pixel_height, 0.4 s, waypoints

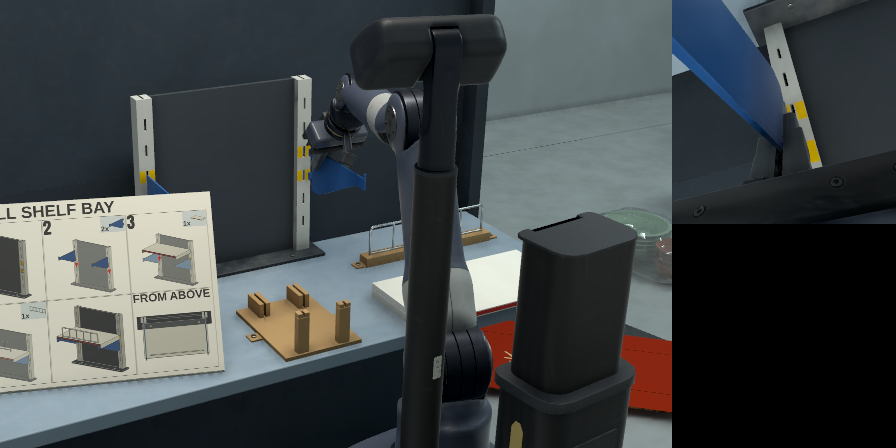R -17 711 2026, -31 78 54, -87 -1 -50, 3. Camera 923, 1 38 92, 100 -2 0

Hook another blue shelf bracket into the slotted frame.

R314162211500501499497
